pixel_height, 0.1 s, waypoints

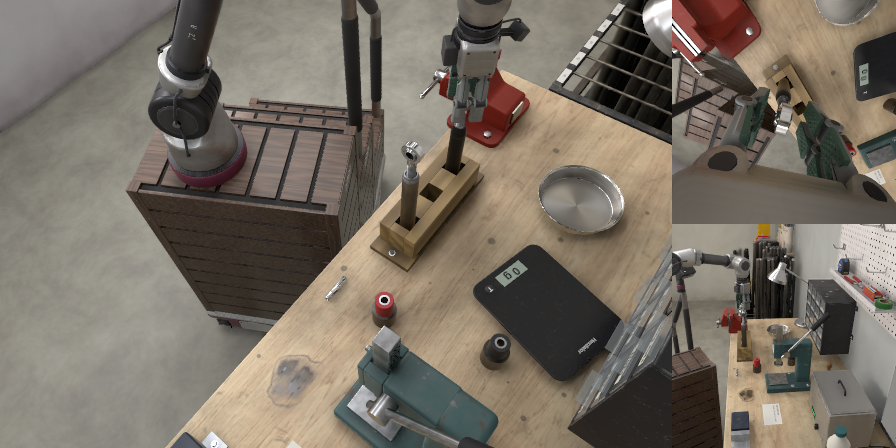R 174 700 682, -1 100 0, 1 0 -100, 48. Camera 950, -6 84 53, 100 7 0

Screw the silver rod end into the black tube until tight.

R464099252499444500500
